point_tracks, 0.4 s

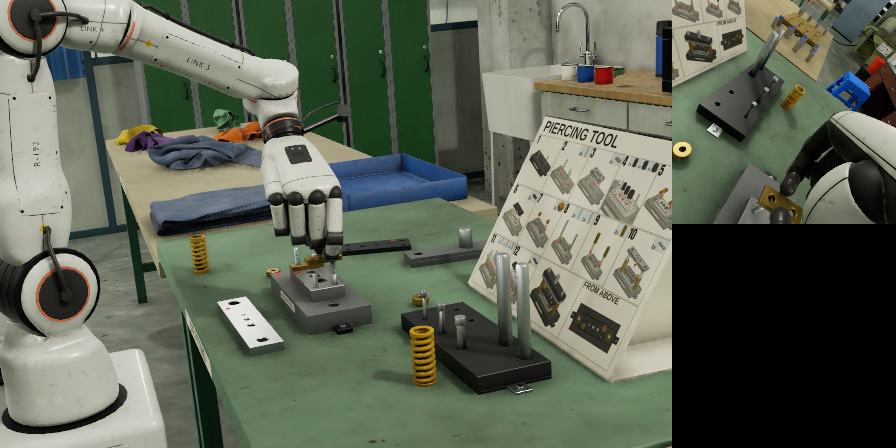R -19 54 1340, 10 96 25, 31 21 -93, 6, tips 25 46 155, 25 82 157, 10 64 89, -14 60 80, -31 59 72. Base. Camera 469, -9 -97 -24
0: (314.5, 182.3, 1.309)
1: (320.0, 256.3, 1.352)
2: (324.9, 260.5, 1.328)
3: (0.025, 0.046, 0.155)
4: (0.025, 0.082, 0.157)
5: (0.010, 0.064, 0.089)
6: (-0.014, 0.060, 0.080)
7: (-0.031, 0.059, 0.072)
base: (0.000, 0.000, 0.000)

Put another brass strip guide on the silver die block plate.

0: (314.9, 188.6, 1.312)
1: (320.8, 262.8, 1.351)
2: (324.6, 266.1, 1.333)
3: (0.026, 0.060, 0.149)
4: (0.027, 0.070, 0.151)
5: (0.010, 0.063, 0.090)
6: (-0.014, 0.060, 0.079)
